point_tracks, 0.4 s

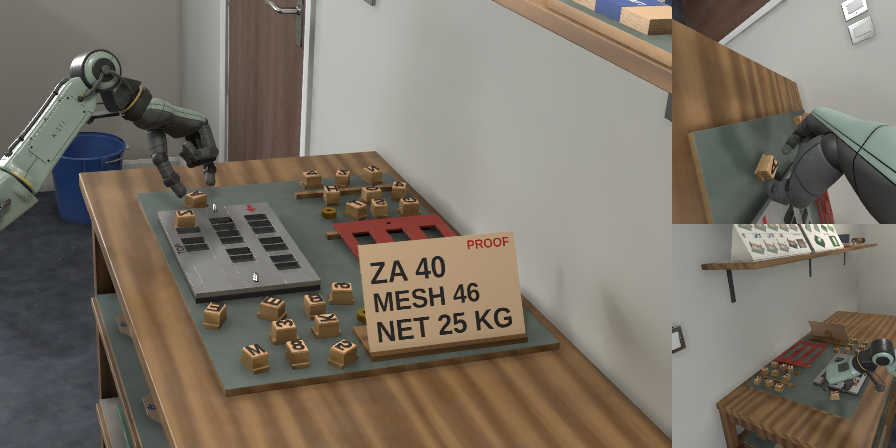R -251 -75 1988, 35 93 8, 68 -31 66, 30, tips 19 22 148, 20 90 150, 8 52 89, -13 48 80. Base. Camera 819, 5 -91 -41
0: (169.2, 117.2, 1.978)
1: (182.6, 184.9, 1.972)
2: (204.0, 176.9, 2.005)
3: (0.019, 0.022, 0.148)
4: (0.020, 0.090, 0.150)
5: (0.008, 0.052, 0.089)
6: (-0.013, 0.048, 0.080)
base: (0.000, 0.000, 0.000)

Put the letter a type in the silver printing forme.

0: (169.1, 128.0, 1.986)
1: (186.3, 194.0, 1.985)
2: (200.3, 188.6, 2.007)
3: (0.019, 0.032, 0.148)
4: (0.020, 0.079, 0.150)
6: (-0.013, 0.048, 0.079)
